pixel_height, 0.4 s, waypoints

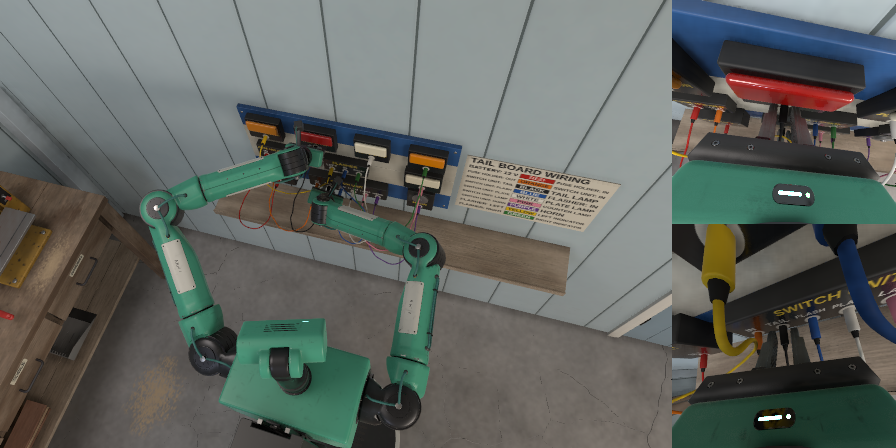R -155 1556 909, 2 67 74, 93 27 -26, 20. L -177 1327 927, 20 71 68, 96 2 -30, 20. Base. Camera 1713, -7 89 45, 100 8 0

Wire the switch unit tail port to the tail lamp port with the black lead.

R324193179 L309152408500500500500 B499500500
